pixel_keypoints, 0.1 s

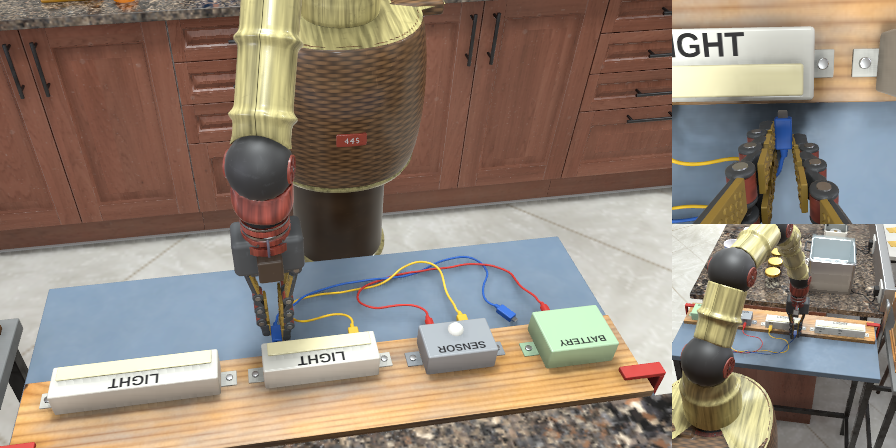R -88 143 956, 1 76 65, -99 11 -13, 13. Base. Camera 777, 0 -76 -65

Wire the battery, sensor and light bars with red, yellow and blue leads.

R433558497446645497433648498 B500500500
